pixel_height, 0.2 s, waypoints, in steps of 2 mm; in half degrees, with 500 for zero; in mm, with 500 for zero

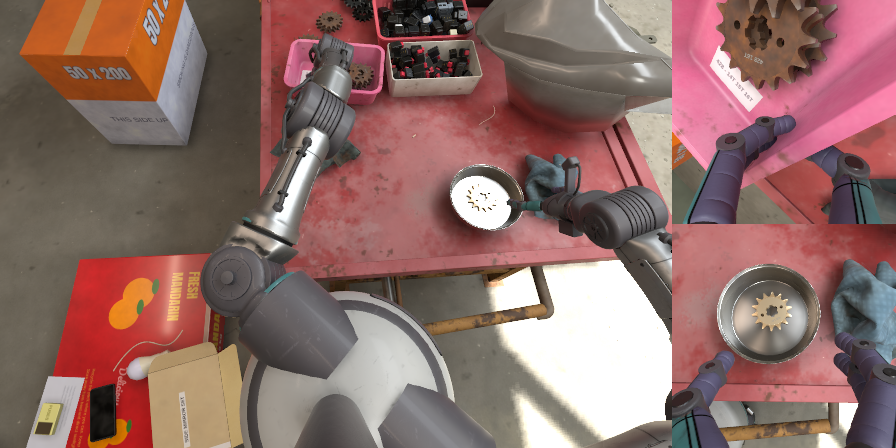R 332 519 251, -3 84 55, 98 -8 17, 64, tips 0 -38 96, 8 37 96, -8 37 97. L -47 635 588, -25 90 37, 48 44 -76, 2, tips 0 10 96, 8 1 93, -8 -9 97. Camera 1227, 0 93 37, 100 0 0

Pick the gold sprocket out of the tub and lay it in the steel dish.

R534198354500500500500t500499500i500499500m500500500 L315089295498509504502t500502500i500500499m500499500
